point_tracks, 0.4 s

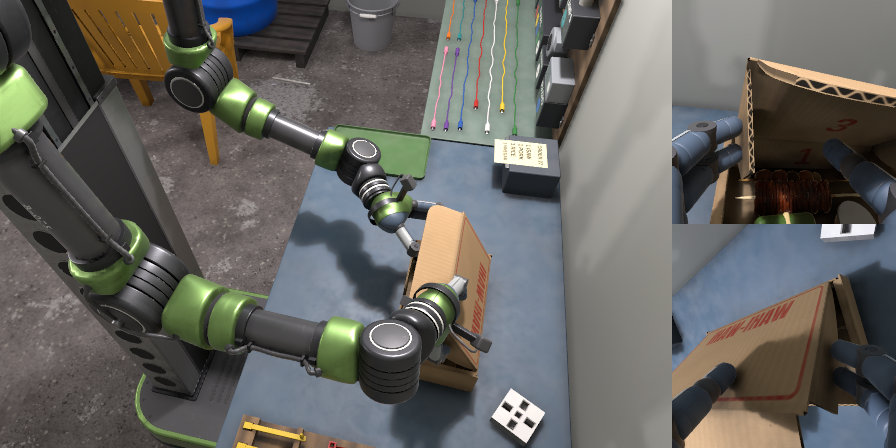R 179 154 810, 38 25 89, -43 90 -7, 73, tips 0 -46 146, 12 44 147, -12 45 147. L 202 34 930, 85 50 -14, -46 59 -66, 61, tips 0 39 145, 12 -39 146, -12 -39 146. Base. Camera 1684, -4 -61 -79
0: (431.9, 313.3, 0.703)
1: (460.2, 293.3, 0.813)
2: (435.9, 347.0, 0.807)
3: (0.000, -0.046, 0.146)
4: (0.012, 0.044, 0.147)
5: (-0.012, 0.045, 0.147)
10: (388.9, 208.5, 0.946)
11: (438.9, 255.6, 0.903)
12: (452.9, 228.2, 0.956)
13: (0.000, 0.039, 0.145)
14: (0.012, -0.039, 0.146)
15: (-0.012, -0.039, 0.146)
base: (0.000, 0.000, 0.000)

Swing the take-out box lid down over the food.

0: (414.0, 329.6, 0.733)
1: (443.9, 300.7, 0.840)
2: (429.6, 353.9, 0.837)
3: (0.000, -0.044, 0.146)
5: (-0.012, 0.041, 0.147)
10: (378.8, 223.0, 0.988)
11: (428.7, 262.7, 0.931)
12: (443.5, 236.2, 0.979)
14: (0.012, -0.036, 0.147)
15: (-0.012, -0.034, 0.146)
